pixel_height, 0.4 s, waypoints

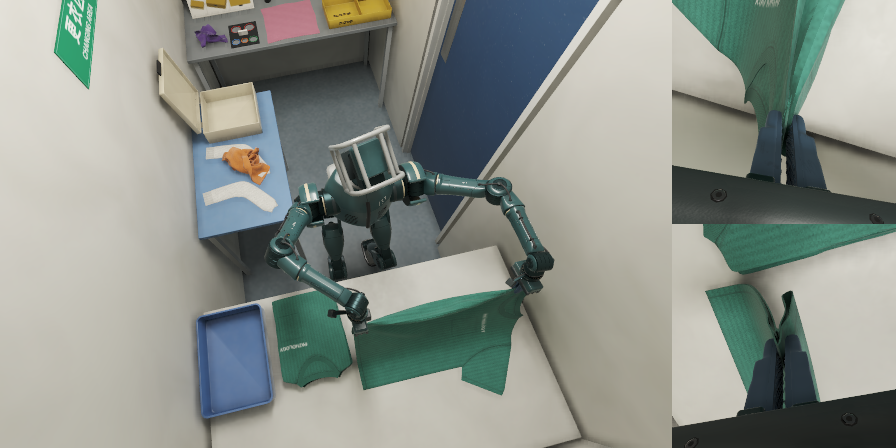R 42 1266 140, 5 98 -20, -22 21 95, 4. L 636 1266 274, 5 98 -20, -21 21 96, 6. Base. Camera 1505, -3 92 40, 100 3 0

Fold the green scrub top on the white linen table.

R355316307490500498496 L521277308491500498501
